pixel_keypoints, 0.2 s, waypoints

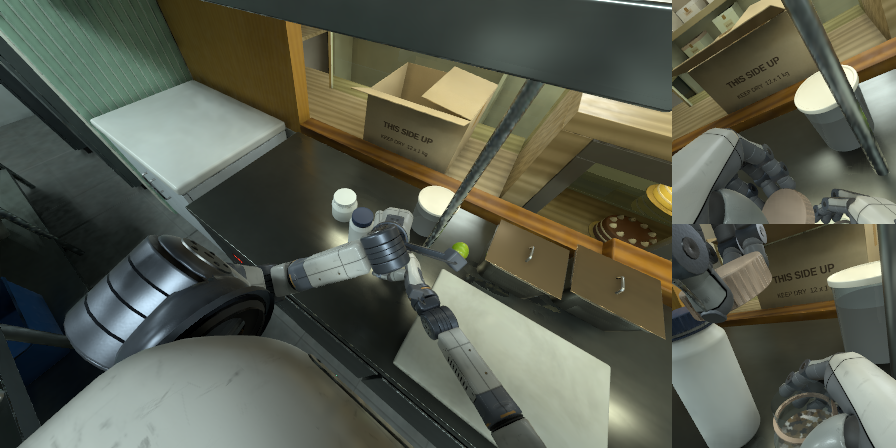R 139 106 662, -66 -9 74, 49 -80 34, 75, tips 15 1 124, 22 92 125, 4 90 125, -12 91 122, -28 93 108. L 149 40 540, 15 46 87, -31 86 -40, 39, tips 15 -18 124, 21 -71 125, 4 -74 125, -13 -66 122, -28 -68 109. Head 37 54. Camera 650, 0 -58 -81

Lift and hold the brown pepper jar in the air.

R585567502540571500552534497t500501500i499499500m500501500r500501500l500500500 L565487500559536506561511494t500488498i500509498m501503499r500501500l500500500
